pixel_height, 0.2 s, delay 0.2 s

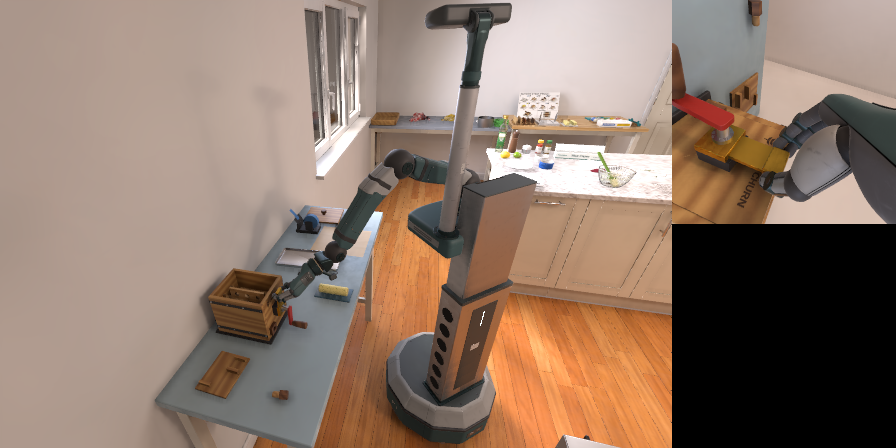R -222 738 804, -84 50 22, -26 -2 -96, 29, tips 16 24 124, 21 68 126, 5 68 125. Base. Camera 908, -2 51 86, 100 4 0

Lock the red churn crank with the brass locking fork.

R280294160500500500485t500513497i500492498m500496499 B500500500
